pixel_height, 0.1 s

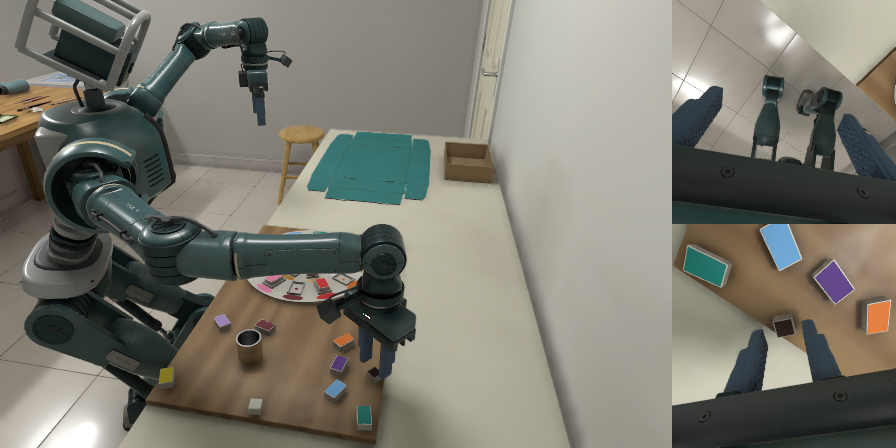R 67 558 553, 0 100 -1, -63 1 78, 34. L -204 356 1249, 0 100 0, 24 0 -97, 110. Base. Camera 607, 0 48 87, 100 -1 0

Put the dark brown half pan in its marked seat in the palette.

R374366038500500500492 B500500500
